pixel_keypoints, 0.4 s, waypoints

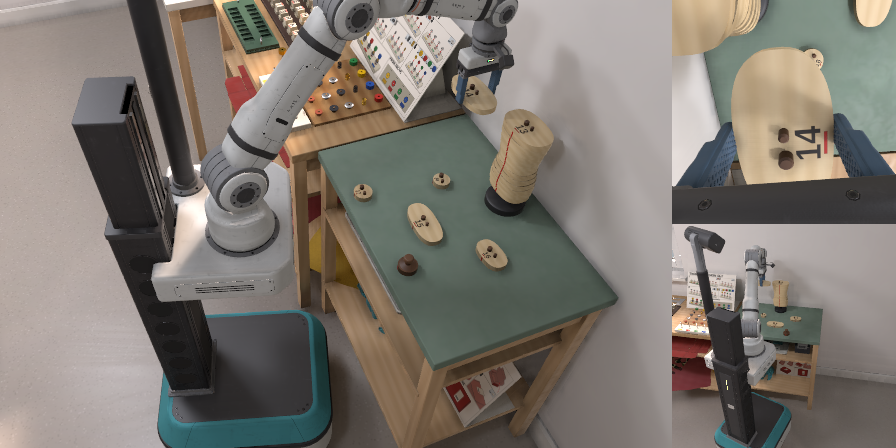R 331 -309 1440, -1 65 76, -93 28 -25, 75. Base. Camera 1156, 1 -65 -76

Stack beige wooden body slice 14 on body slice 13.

R688254455690315457659329458 B500500501
